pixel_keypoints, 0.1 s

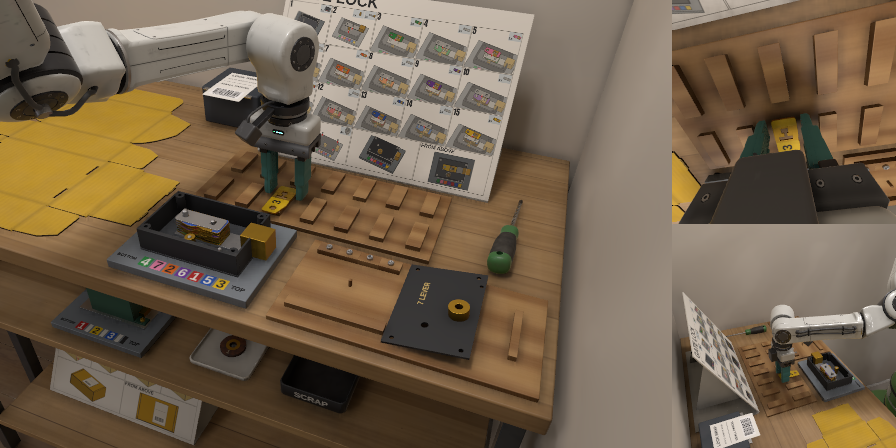R -79 -60 895, -4 80 60, 94 24 -26, 43. Base. Camera 1368, 4 -80 -60

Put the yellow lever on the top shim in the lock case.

R449340499443440494456444505
